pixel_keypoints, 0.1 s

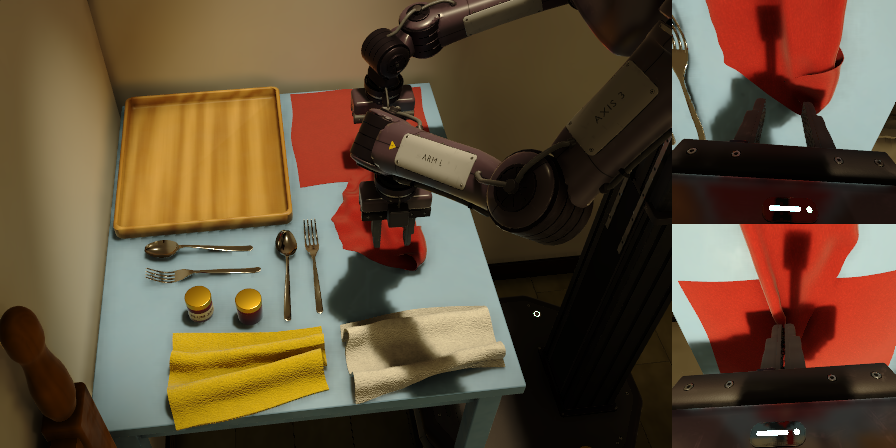R 85 -155 1448, 0 66 75, -99 9 -8, 2. L 95 23 1280, 0 66 75, 100 -7 6, 40. Base. Camera 1039, 0 -66 -75

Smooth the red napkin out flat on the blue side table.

R546305500549377500535379500 L543438513559510511521511513 B500500500
